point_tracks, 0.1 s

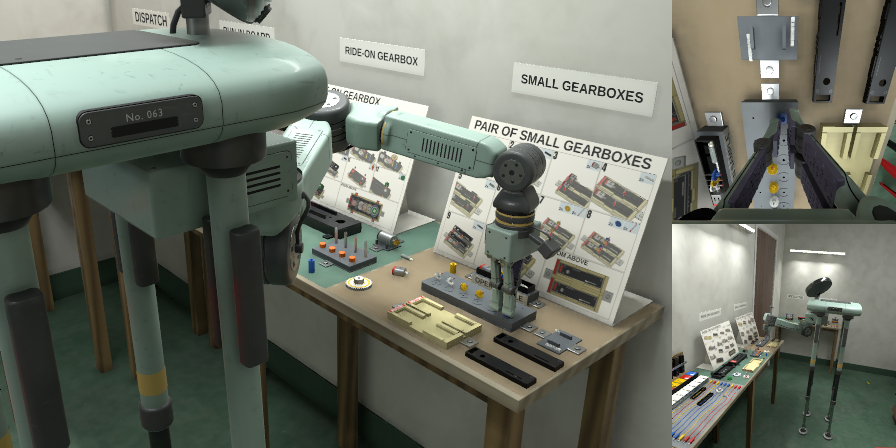R 298 136 1225, 1 93 37, -77 24 -59, 8. Base. Camera 628, -1 -93 -37
0: (511.7, 237.7, 1.180)
1: (510.6, 298.5, 1.233)
2: (500.6, 303.4, 1.216)
base: (0.000, 0.000, 0.000)

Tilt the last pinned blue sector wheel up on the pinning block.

0: (511.4, 240.0, 1.181)
1: (510.5, 300.5, 1.235)
2: (500.2, 305.7, 1.218)
